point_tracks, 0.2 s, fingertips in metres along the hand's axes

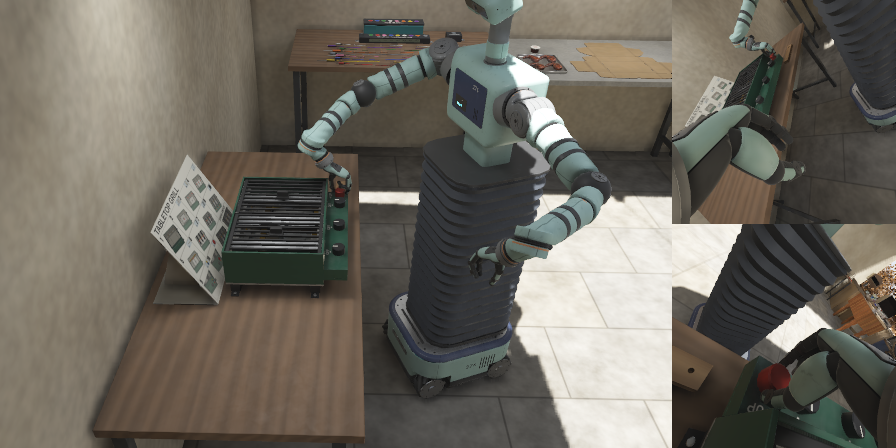R 16 -115 1934, 0 81 59, 96 16 -21, 21, tips 13 15 105, 13 60 105, 5 36 62. L 366 130 1377, -1 80 60, 64 46 -62, 26, tips 13 -20 105, 18 -58 105, 4 -59 105. Base. Camera 1176, 1 -81 -59
0: (339.9, 159.2, 1.862)
1: (333.8, 188.8, 1.938)
2: (345.3, 190.5, 1.929)
3 thumb: (0.013, 0.015, 0.105)
4 index: (0.013, 0.060, 0.105)
5 middle: (0.005, 0.036, 0.062)
10: (493.0, 237.6, 1.305)
11: (492.0, 281.1, 1.363)
12: (477.0, 271.3, 1.391)
13 thumb: (0.013, -0.020, 0.105)
14 index: (0.018, -0.058, 0.105)
15 middle: (0.004, -0.059, 0.105)
base: (0.000, 0.000, 0.000)

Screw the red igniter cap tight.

0: (339.8, 159.3, 1.862)
1: (333.8, 188.8, 1.937)
2: (345.1, 190.6, 1.929)
3 thumb: (0.013, 0.014, 0.104)
4 index: (0.013, 0.056, 0.105)
10: (493.1, 237.7, 1.305)
11: (492.1, 281.2, 1.363)
12: (477.0, 271.4, 1.391)
13 thumb: (0.012, -0.020, 0.105)
